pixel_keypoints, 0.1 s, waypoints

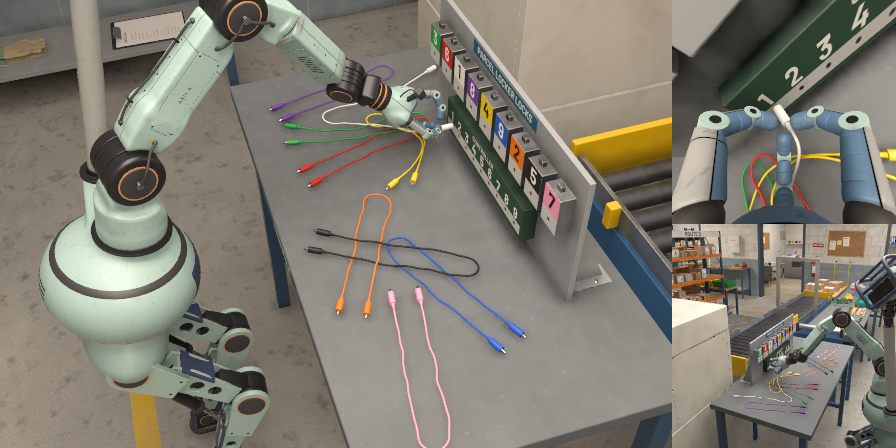R 235 -226 1880, 86 32 40, -42 89 18, 16, tips 0 -16 132, 14 8 133, -14 8 132. Base. Camera 2088, -6 -72 -70

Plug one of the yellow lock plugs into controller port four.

R552312492600330492592356492t500499500i501501500m499500500 B500500500
